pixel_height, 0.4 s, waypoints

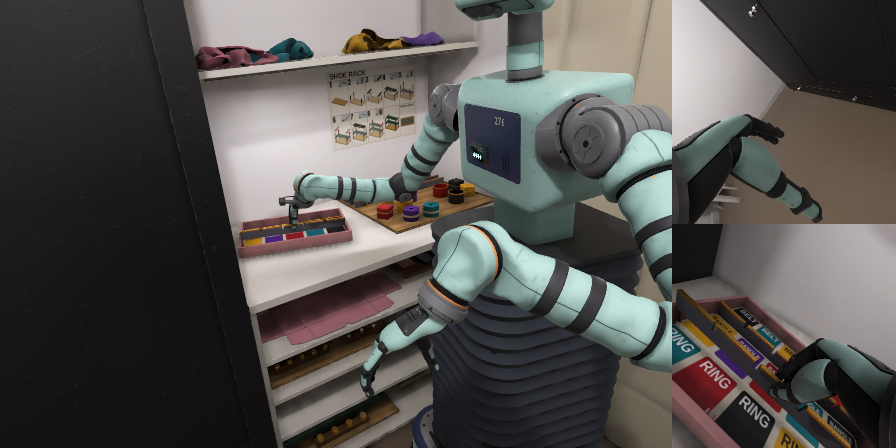R -190 531 1240, -22 98 1, -27 -7 96, 0, tips 13 34 105, 17 47 106, 3 46 106. L 53 428 439, 0 100 0, 97 0 24, 81, tips 13 10 103, 18 -89 104, 3 -90 105. Base. Camera 590, -4 40 92, 100 9 0

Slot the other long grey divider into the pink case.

R293226055t501512496i500492497m501495498 L401375162 B500500500
